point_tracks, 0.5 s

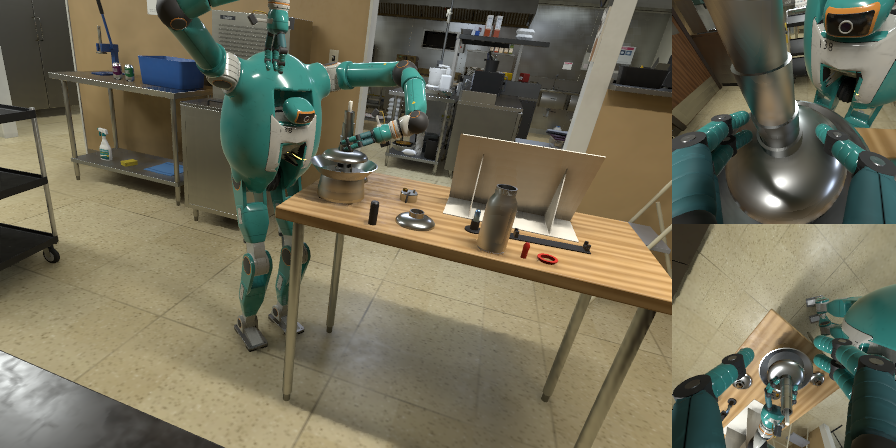R -173 -455 1217, -10 91 40, -40 -40 82, 66, tips 0 -42 145, 12 40 146, -12 41 147. L 42 -264 1409, -93 26 25, 20 -20 96, 71, tips 0 44 145, 12 -45 147, -12 -43 146. Base. Camera 1336, 10 -91 -40
0: (277.1, 19.7, 1.169)
1: (279.6, 67.0, 1.181)
2: (271.1, 64.2, 1.252)
3: (0.000, -0.042, 0.145)
4: (0.012, 0.040, 0.146)
5: (-0.012, 0.041, 0.147)
10: (382.1, 132.7, 1.379)
11: (349.9, 143.7, 1.453)
12: (345.2, 144.4, 1.366)
13: (0.000, 0.044, 0.145)
14: (0.012, -0.045, 0.147)
15: (-0.012, -0.043, 0.146)
base: (0.000, 0.000, 0.000)

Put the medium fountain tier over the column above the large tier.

3: (0.000, -0.043, 0.145)
4: (0.012, 0.042, 0.146)
10: (395.3, 127.3, 1.367)
11: (362.2, 138.7, 1.440)
12: (358.3, 139.1, 1.354)
14: (0.012, -0.043, 0.147)
